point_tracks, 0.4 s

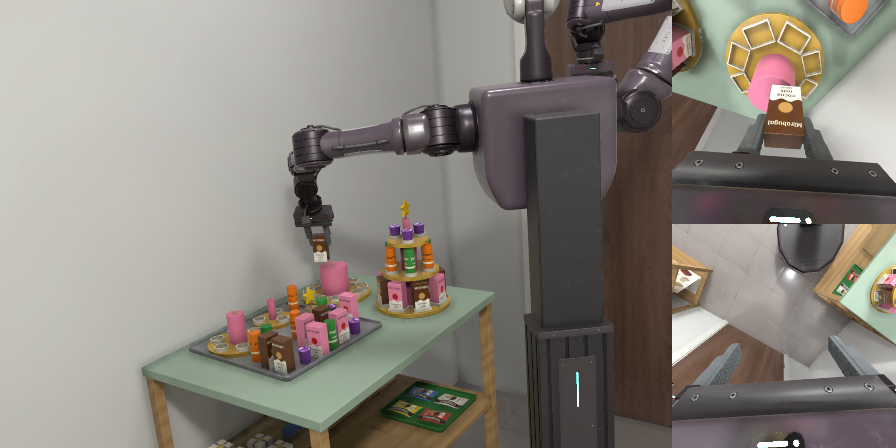R 696 -318 1897, 10 97 23, -99 10 1, 110. L -49 51 2113, 19 78 59, -96 3 26, 43. Base. Camera 730, -10 -97 -23
0: (588.4, 62.2, 1.869)
1: (612.9, 104.4, 1.896)
2: (565.5, 109.4, 1.898)
10: (310.9, 208.5, 2.042)
11: (309.3, 240.1, 2.122)
12: (329.0, 239.5, 2.105)
base: (0.000, 0.000, 0.000)

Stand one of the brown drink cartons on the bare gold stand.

0: (588.5, 62.2, 1.869)
1: (613.0, 104.4, 1.896)
2: (565.6, 109.4, 1.897)
10: (321.0, 203.4, 2.117)
11: (314.6, 235.1, 2.189)
12: (333.2, 233.2, 2.191)
